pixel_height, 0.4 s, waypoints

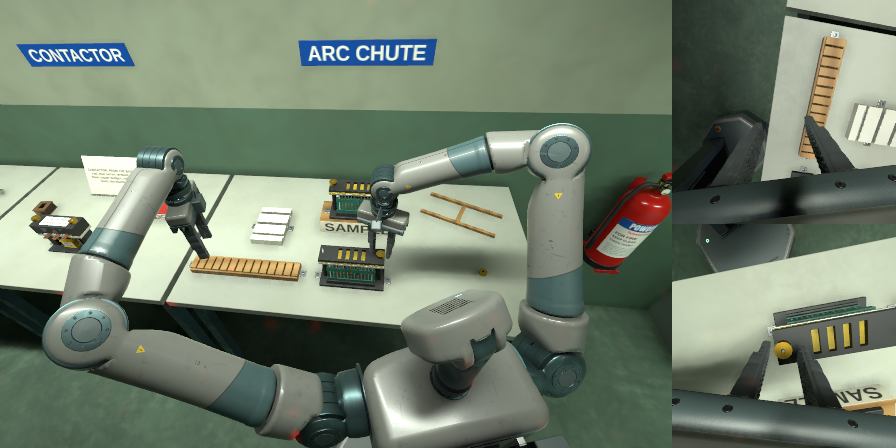R 89 765 600, 0 100 0, -90 0 44, 39. L -382 646 549, 0 100 0, -17 0 98, 60. Base. Camera 923, -4 73 68, 100 6 0

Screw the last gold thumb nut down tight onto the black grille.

R404247165500485500505 L204243278500500500500 B500500501
